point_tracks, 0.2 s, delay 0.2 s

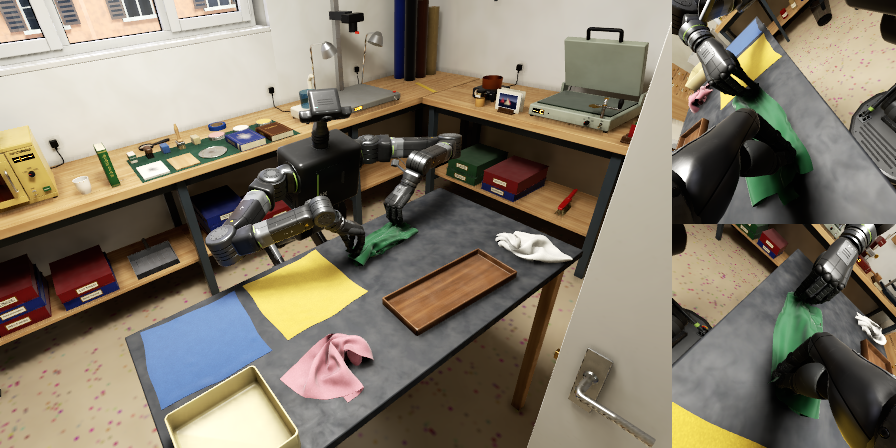R 47 82 1334, 7 84 54, 80 -37 47, 0, tips 13 47 124, 23 54 127, 2 53 126, -13 47 121, -28 49 109. L 210 -16 1458, 7 84 54, 80 -37 47, 0, tips 15 -46 124, 23 -50 126, 6 -47 125, -12 -47 122, -28 -49 109. Base. Camera 823, -8 -84 -54
0: (347.2, 217.2, 1.269)
1: (346.7, 248.9, 1.329)
2: (351.4, 246.5, 1.338)
3: (0.013, 0.047, 0.124)
4: (0.023, 0.054, 0.127)
5: (0.002, 0.053, 0.126)
6: (-0.013, 0.047, 0.121)
7: (-0.028, 0.049, 0.109)
10: (392.9, 189.4, 1.393)
11: (394.7, 217.5, 1.463)
12: (390.7, 219.5, 1.454)
13: (0.015, -0.046, 0.124)
14: (0.023, -0.050, 0.126)
15: (0.006, -0.047, 0.125)
16: (-0.012, -0.047, 0.122)
17: (-0.028, -0.049, 0.109)
base: (0.000, 0.000, 0.000)

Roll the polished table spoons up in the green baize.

0: (348.8, 212.3, 1.253)
1: (348.2, 244.6, 1.314)
2: (353.0, 242.2, 1.323)
3: (0.020, 0.084, 0.105)
4: (0.019, 0.031, 0.116)
5: (0.004, 0.041, 0.120)
6: (-0.013, 0.048, 0.121)
10: (394.7, 184.3, 1.370)
11: (396.7, 213.0, 1.440)
12: (392.6, 215.0, 1.431)
13: (0.019, -0.080, 0.106)
14: (0.018, -0.028, 0.115)
15: (0.005, -0.037, 0.119)
16: (-0.012, -0.048, 0.122)
